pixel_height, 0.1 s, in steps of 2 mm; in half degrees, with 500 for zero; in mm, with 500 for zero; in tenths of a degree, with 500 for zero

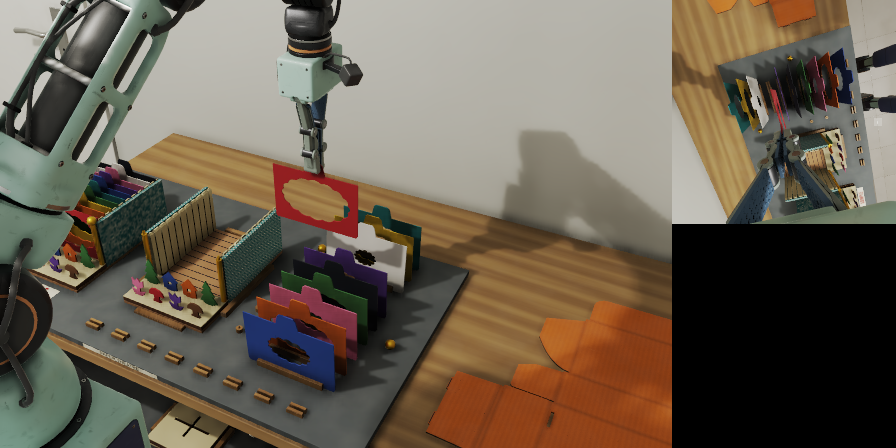R -37 529 959, 1 100 0, -47 1 -88, 1. Base. Camera 1620, 0 56 83, 100 0 0

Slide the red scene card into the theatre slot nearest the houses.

R287154549500500500499
